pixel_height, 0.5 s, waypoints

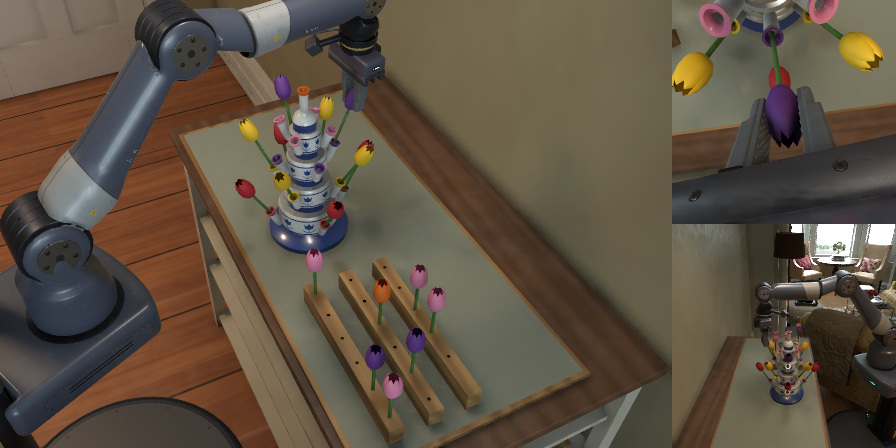R 31 769 1121, -4 100 6, -59 -8 81, 24. Base. Camera 1075, 0 70 71, 100 0 0

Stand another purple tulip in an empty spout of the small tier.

R351102300500500500518 B500500500
